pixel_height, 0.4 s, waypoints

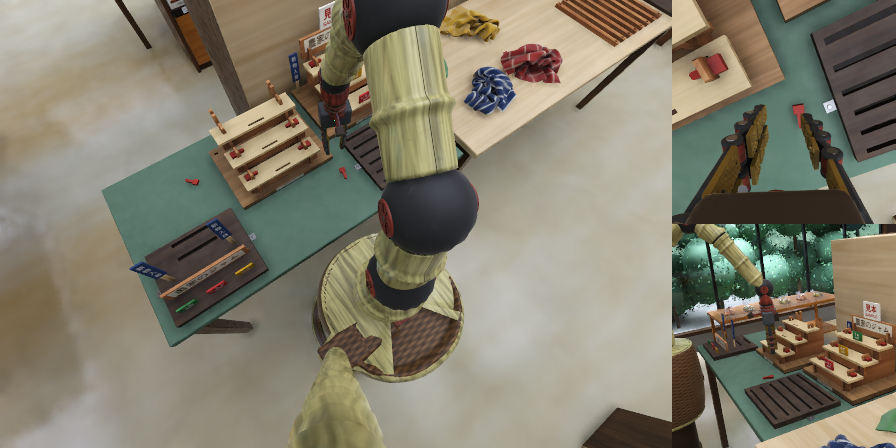R -5 794 596, -1 100 1, 98 1 22, 40. Base. Camera 911, 0 93 36, 100 0 0

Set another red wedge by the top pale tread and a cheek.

R342160033500486499500 B500500500
